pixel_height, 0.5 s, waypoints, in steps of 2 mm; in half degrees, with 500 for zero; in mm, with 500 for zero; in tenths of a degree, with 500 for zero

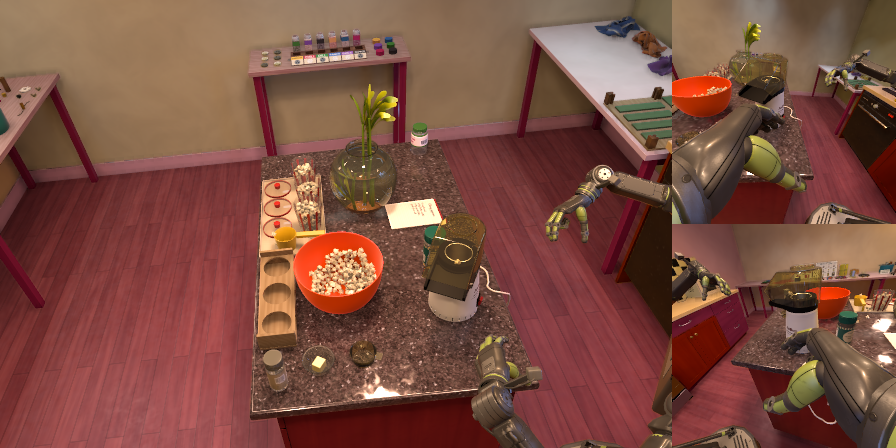R 625 1133 1155, -11 68 -72, -98 -19 -4, 82, tips 15 -2 124, 24 95 126, 6 95 125, -10 40 66, -21 39 59. L 343 1088 707, 63 69 36, 32 20 -93, 92, tips 15 7 125, 21 -100 125, 4 -100 125, -12 -101 121, -28 -100 104. Base. Camera 2267, -5 66 75, 100 7 0

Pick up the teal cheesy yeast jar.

R568237567500500500500t500500500i500500500m500500500r500500500l500500500 L513360589500500500500t500500500i500500500m500500500r500500500l500500500 B511441550
